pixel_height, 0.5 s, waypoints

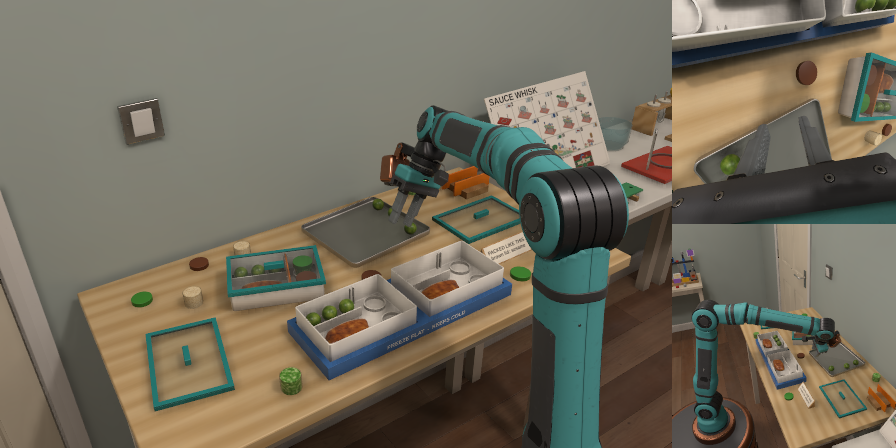R 123 712 1217, -39 89 -24, -76 -46 -47, 37. Base. Camera 812, -2 51 86, 100 4 0

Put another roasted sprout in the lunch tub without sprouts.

R418207069501500500500 B500500500
